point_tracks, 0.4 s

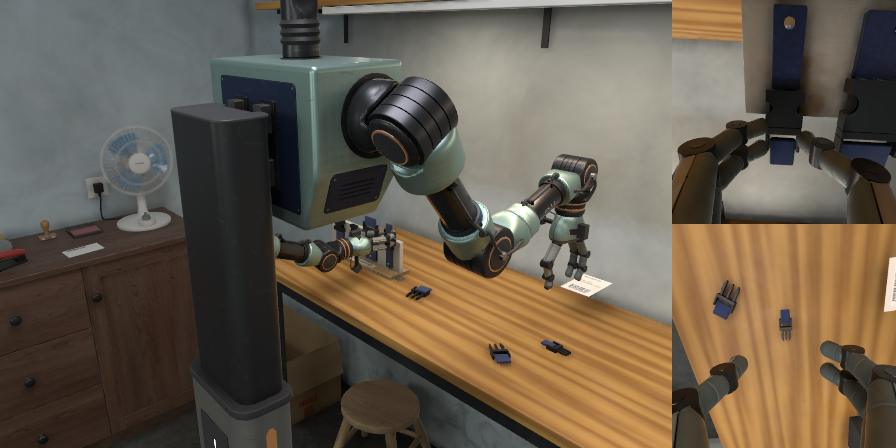R 492 116 1269, 2 94 33, 83 -20 52, 69, tips 0 -43 146, 12 42 146, -12 43 147. L 147 31 1695, 79 -23 57, -61 -25 75, 26, tips 0 21 145, 12 -22 146, -12 -22 146. Base. Camera 724, -2 -94 -33
0: (566.8, 224.2, 1.229)
1: (547.7, 281.2, 1.246)
2: (573.1, 271.1, 1.292)
3: (0.000, -0.043, 0.146)
4: (0.012, 0.042, 0.146)
5: (-0.012, 0.043, 0.147)
10: (353.6, 244.2, 1.627)
11: (380.1, 231.6, 1.712)
12: (390.8, 235.8, 1.678)
13: (0.000, 0.021, 0.145)
14: (0.012, -0.022, 0.146)
15: (-0.012, -0.022, 0.146)
base: (0.000, 0.000, 0.000)

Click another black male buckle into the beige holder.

0: (566.8, 224.1, 1.231)
1: (547.8, 281.0, 1.248)
2: (573.0, 271.0, 1.294)
4: (0.012, 0.043, 0.146)
5: (-0.012, 0.042, 0.147)
10: (353.4, 241.8, 1.626)
11: (381.7, 230.5, 1.706)
12: (388.9, 233.2, 1.682)
13: (0.000, -0.012, 0.127)
14: (0.012, 0.003, 0.136)
15: (-0.012, 0.003, 0.136)
